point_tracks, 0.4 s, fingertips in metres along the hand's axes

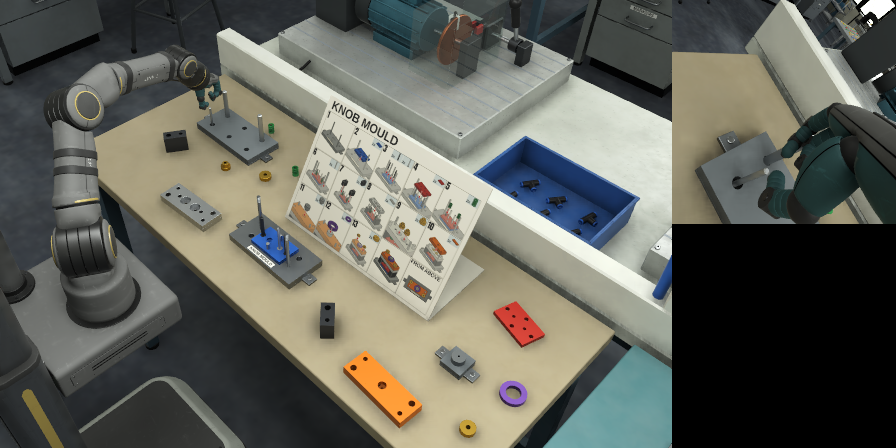R -318 -303 1796, 0 70 71, 44 -64 63, 8, tips 14 24 90, 15 54 92, 5 36 62. Base. Camera 1151, 0 -70 -71
0: (203.5, 62.6, 1.710)
1: (206.6, 106.4, 1.787)
2: (212.7, 100.4, 1.804)
3 thumb: (0.014, 0.024, 0.090)
4 index: (0.015, 0.054, 0.092)
5 middle: (0.005, 0.036, 0.062)
base: (0.000, 0.000, 0.000)

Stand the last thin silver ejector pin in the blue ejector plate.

0: (204.5, 69.1, 1.722)
1: (207.5, 112.4, 1.799)
2: (213.6, 106.3, 1.817)
